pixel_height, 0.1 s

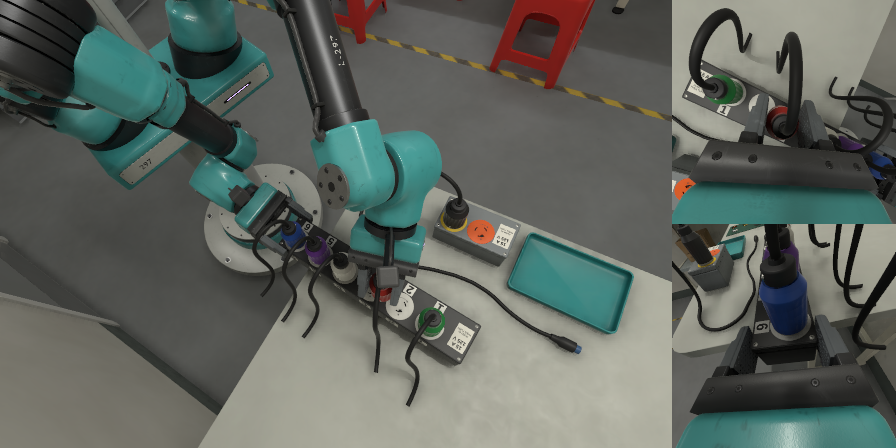R -176 625 276, 79 25 -56, -58 0 -82, 70. L -15 539 142, -18 78 -59, -96 0 29, 37. Camera 671, -14 90 42, 99 15 0

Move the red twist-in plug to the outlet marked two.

R293233047500500500486 L392295131500500500490
